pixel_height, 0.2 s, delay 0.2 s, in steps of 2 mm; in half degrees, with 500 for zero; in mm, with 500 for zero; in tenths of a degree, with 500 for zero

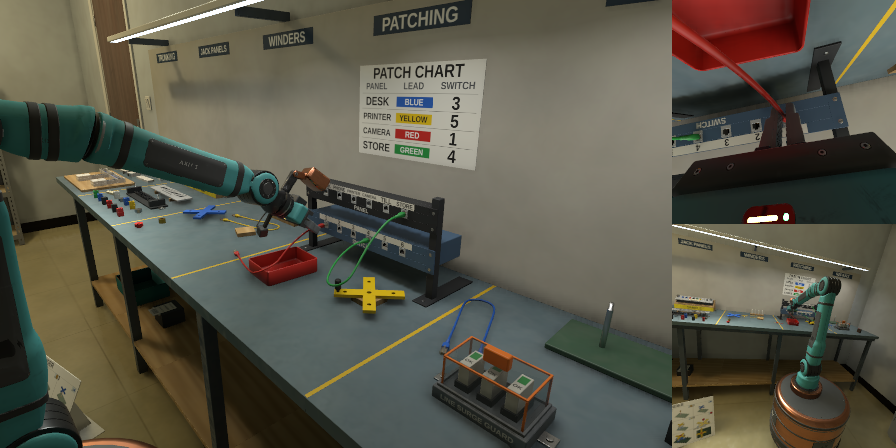R -62 370 1089, 58 64 51, -66 0 75, 7. Base. Camera 1284, 0 31 95, 100 0 0

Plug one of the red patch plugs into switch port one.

R317227456500500500493 B500500500
